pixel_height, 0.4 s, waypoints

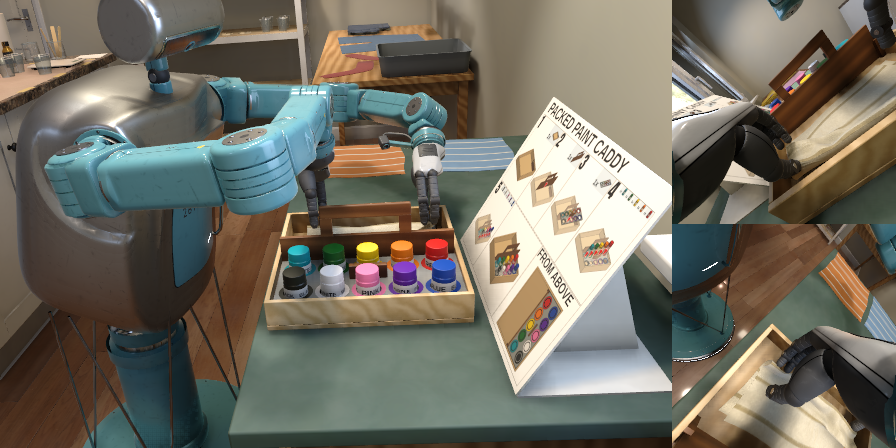R -72 454 993, -1 94 -35, 3 35 94, 32, tips 15 23 125, 21 70 125, 4 71 125. L 134 462 991, -2 94 -34, 3 34 94, 29, tips 15 -25 124, 21 -69 125, 4 -69 125. Base. Camera 518, -3 42 90, 100 7 0

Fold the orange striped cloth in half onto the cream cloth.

R313209081509500499513t500491500i500509500m500508500 L425207072510500500514t500510500i500492500m500491500 B500500500
